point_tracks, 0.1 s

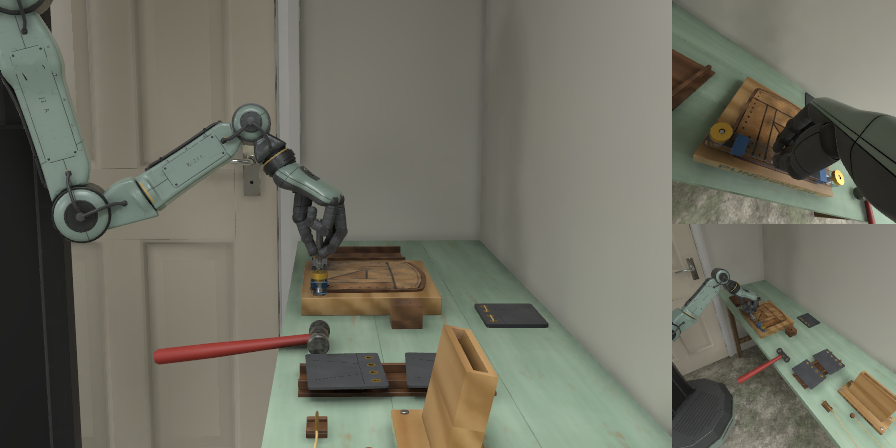R -31 44 1594, 0 99 16, 98 3 -20, 1, tips 20 44 148, 30 62 149, 8 66 150, -13 51 67. Base. Camera 1210, 0 -99 -16
0: (318.2, 183.0, 1.575)
1: (313.0, 246.2, 1.596)
2: (324.1, 246.6, 1.592)
3: (0.020, 0.044, 0.148)
4: (0.030, 0.062, 0.149)
5: (0.008, 0.066, 0.150)
6: (-0.013, 0.051, 0.067)
base: (0.000, 0.000, 0.000)

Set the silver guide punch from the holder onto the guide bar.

0: (318.1, 182.8, 1.575)
1: (313.3, 246.0, 1.596)
2: (323.7, 246.3, 1.592)
3: (0.019, 0.048, 0.147)
4: (0.030, 0.061, 0.149)
5: (0.008, 0.062, 0.148)
6: (-0.013, 0.051, 0.068)
